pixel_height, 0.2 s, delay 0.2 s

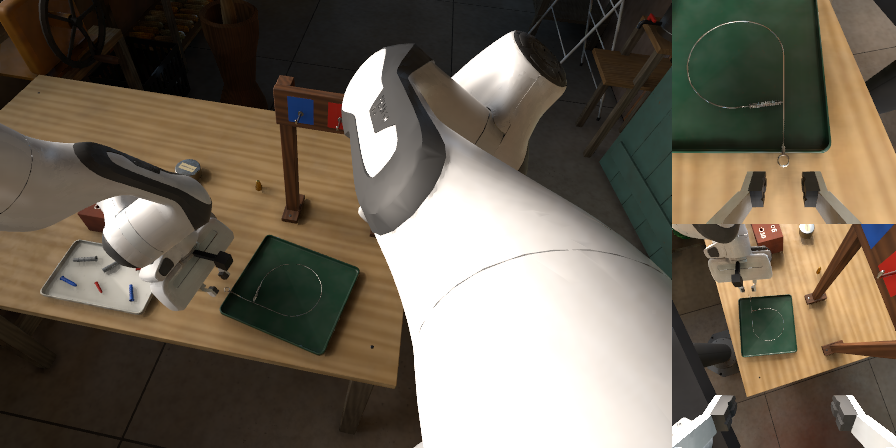R 88 456 419, -40 89 23, 47 -2 88, 80. L -217 785 430, 55 81 -22, -38 0 -92, 30. Camera 822, 3 80 60, 100 -4 0

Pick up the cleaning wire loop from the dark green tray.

R381184366 L223287021500500500470
